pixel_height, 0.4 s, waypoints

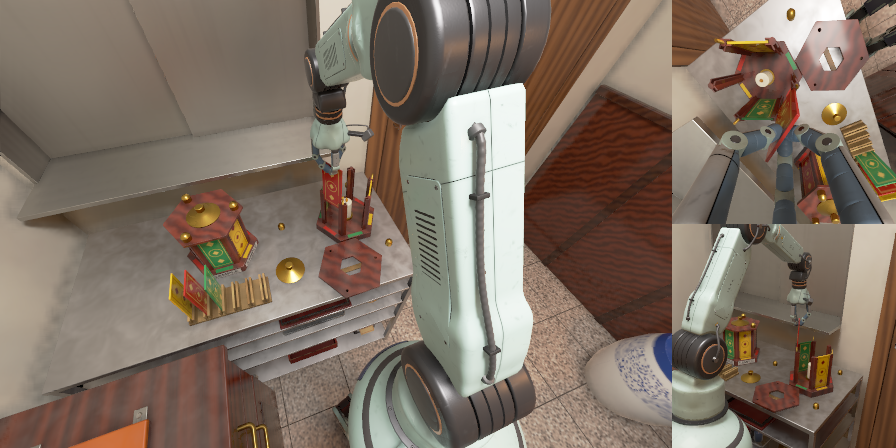R -13 462 559, 1 100 5, -66 4 -75, 0, tips 0 -11 147, 6 4 146, -5 4 146. Base. Head -34 51. Camera 756, 0 78 62, 100 0 0

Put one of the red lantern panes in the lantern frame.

R330186224500500500503t500514492i484489488m517489488 B500500500 E501500
